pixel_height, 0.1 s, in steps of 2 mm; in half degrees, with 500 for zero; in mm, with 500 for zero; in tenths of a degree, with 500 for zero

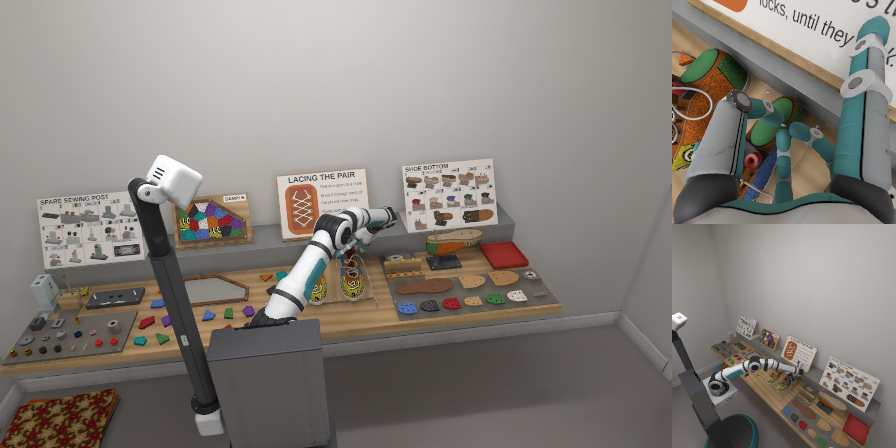R 16 1070 1577, -56 72 42, 76 64 -10, 13, tips 0 -14 132, 104 -34 137, 9 11 132, -9 12 133, -107 -35 134. Base. Camera 1203, -3 53 85, 100 5 0

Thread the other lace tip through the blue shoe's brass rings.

R352240069500500500499t500500500i507498494m500500500r500500500l495499496 B500500500
